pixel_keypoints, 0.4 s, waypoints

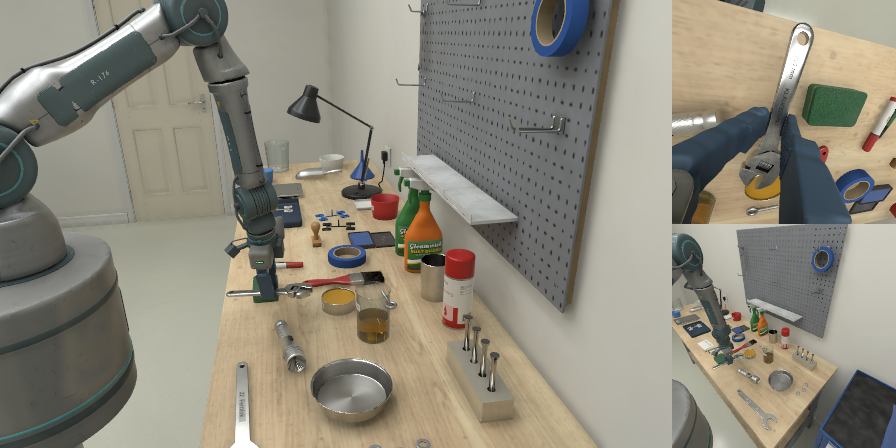R -158 154 1195, 6 83 55, 1 -55 83, 20. Camera 644, -3 -93 -37

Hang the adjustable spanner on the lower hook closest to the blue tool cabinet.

R436485413447555425451547410
